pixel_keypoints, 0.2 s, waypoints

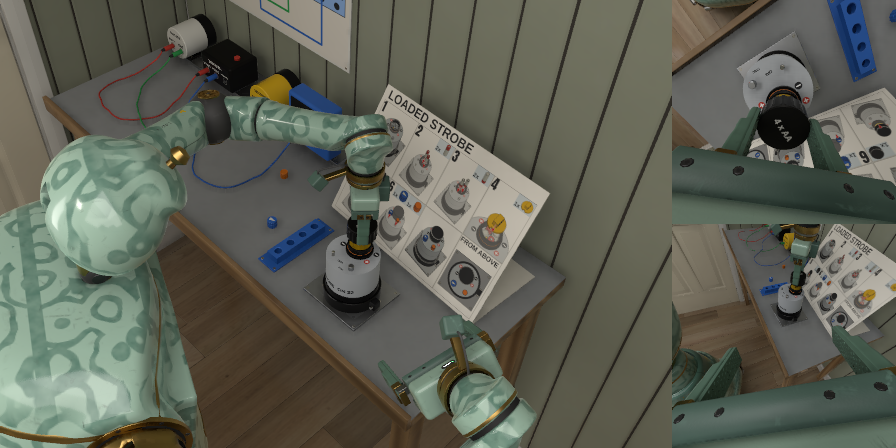R 120 169 1032, -27 -22 94, 86 -49 13, 110. L 47 4 1391, -1 69 72, -3 -72 69, 56. Base. Camera 1186, 1 -69 -72

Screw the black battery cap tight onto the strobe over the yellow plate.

R622737500 L527432502524485499526522505 B500500500
